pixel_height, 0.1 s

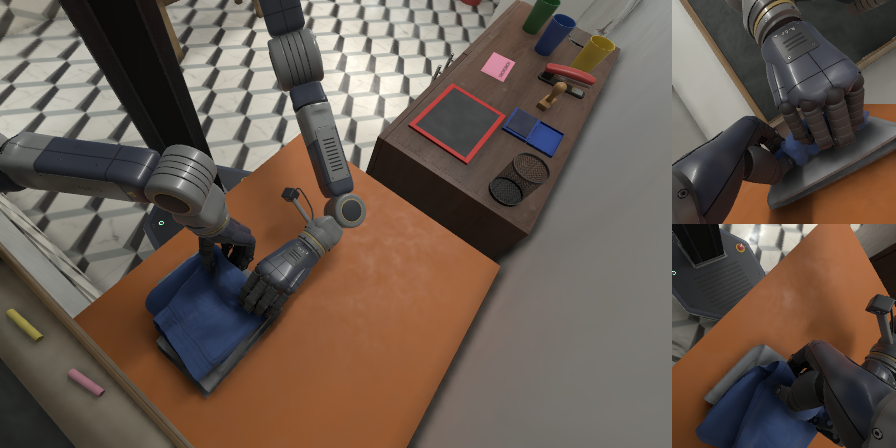R -157 570 198, -25 82 -52, 50 57 65, 6, tips 16 38 124, 19 59 126, 4 58 126, -13 57 121, -28 57 109. L -85 576 140, -50 70 -50, 43 71 56, 0, tips 21 -46 122, 20 -63 126, 3 -58 126, -12 -54 122, -27 -55 110. Camera 625, 11 88 46, 99 -12 0

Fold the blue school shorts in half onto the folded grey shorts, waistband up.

R215264056500500500504t499497501i503500499m501501500r500504501l500505500 L251297049500500500499t494509502i501505498m501500499r500494500l500494500
